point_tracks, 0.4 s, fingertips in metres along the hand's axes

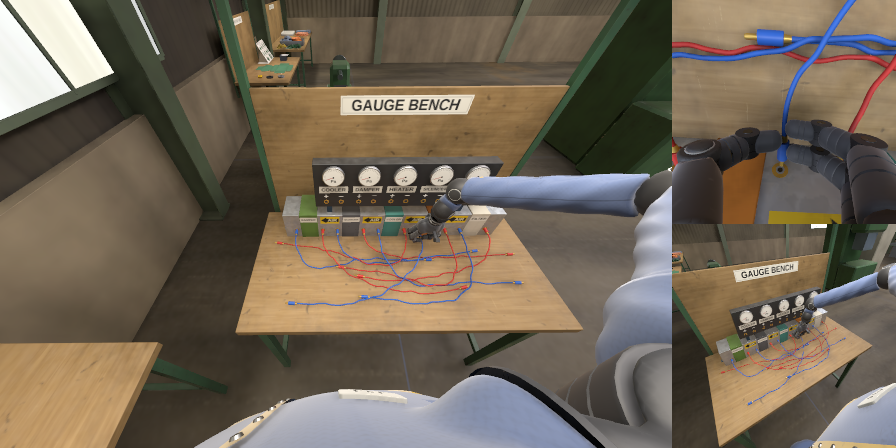R 406 68 1078, 0 47 88, -100 2 -1, 3, tips 0 -14 159, 15 10 160, -15 14 161. Base. Camera 884, 0 -68 -74
0: (428.8, 225.6, 0.972)
1: (421.9, 237.1, 1.078)
2: (417.0, 237.2, 1.078)
3 thumb: (0.000, -0.014, 0.159)
4 index: (0.015, 0.010, 0.160)
5 middle: (-0.015, 0.014, 0.161)
base: (0.000, 0.000, 0.000)

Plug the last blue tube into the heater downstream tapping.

0: (428.2, 223.5, 0.978)
1: (421.0, 235.1, 1.084)
2: (416.9, 235.2, 1.084)
3 thumb: (0.000, -0.008, 0.156)
4 index: (0.015, 0.008, 0.158)
5 middle: (-0.015, 0.008, 0.158)
